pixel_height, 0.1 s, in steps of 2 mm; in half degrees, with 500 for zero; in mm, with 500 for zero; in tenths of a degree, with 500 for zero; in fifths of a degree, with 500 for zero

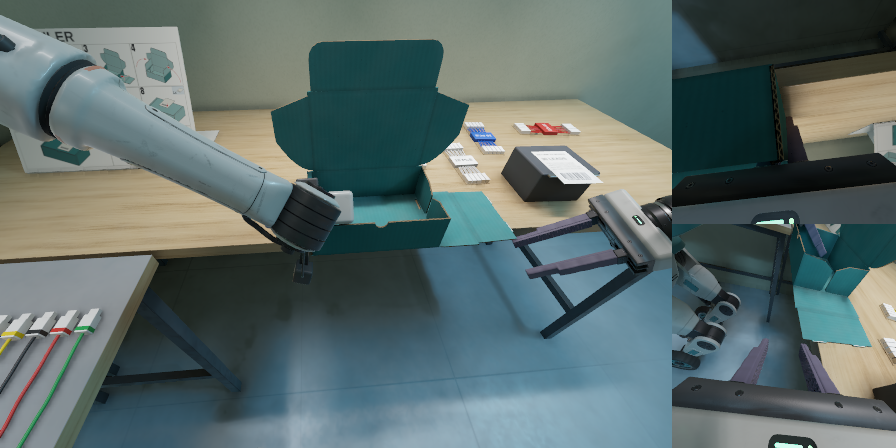R 358 397 300, -78 61 9, 3 -11 99, 56. L -50 357 405, -7 62 78, -100 0 -9, 9. Base. Head 1 46. Camera 1159, 0 72 70, 100 0 0

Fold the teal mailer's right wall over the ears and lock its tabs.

R514253385508497499500 L311204399500501500491 B500500500 E501500
